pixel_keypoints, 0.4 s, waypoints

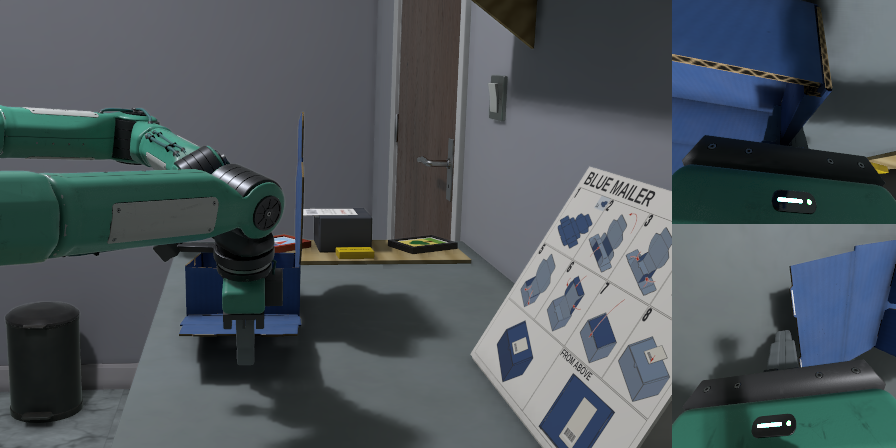R -111 159 1058, -4 89 46, -7 -46 89, 0. L -121 91 1456, 52 85 7, -7 -4 100, 9. Base. Camera 1255, 2 -98 -19

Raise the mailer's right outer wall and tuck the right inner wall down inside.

R397538498409655517410638515 L390490489427578494427581500 B500500500
